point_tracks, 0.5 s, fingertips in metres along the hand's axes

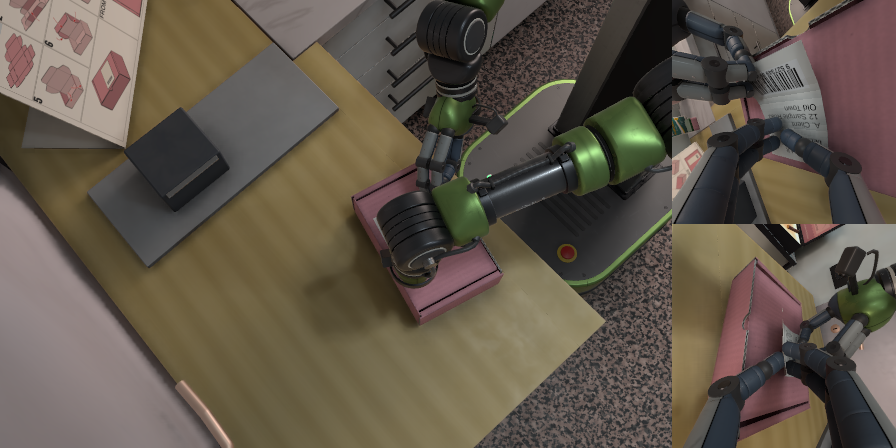R 150 -52 1075, -21 96 19, -54 5 -84, 0, tips 0 -6 144, 12 7 146, -12 7 146. L 100 3 1079, -3 -32 95, 17 93 32, 0, tips 0 5 142, 12 -11 147, -12 -11 146. Base. Camera 1996, -9 -31 -95
0: (453.4, 109.4, 1.053)
1: (437.3, 188.1, 1.084)
2: (431.7, 188.3, 1.067)
3 thumb: (0.000, -0.006, 0.144)
4 index: (0.012, 0.007, 0.146)
5 middle: (-0.012, 0.007, 0.146)
10: (411.1, 253.6, 0.965)
11: (402.0, 231.4, 1.082)
12: (400.1, 219.1, 1.076)
13 thumb: (0.000, 0.005, 0.142)
14 index: (0.012, -0.011, 0.147)
15 middle: (-0.012, -0.011, 0.146)
base: (0.000, 0.000, 0.000)

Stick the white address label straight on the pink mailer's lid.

0: (453.3, 109.7, 1.053)
1: (437.2, 188.4, 1.084)
2: (431.6, 188.6, 1.067)
3 thumb: (0.000, 0.002, 0.141)
4 index: (0.012, 0.000, 0.143)
5 middle: (-0.012, 0.000, 0.143)
10: (411.6, 253.7, 0.973)
11: (403.5, 235.6, 1.092)
12: (400.2, 215.1, 1.081)
13 thumb: (0.000, 0.020, 0.148)
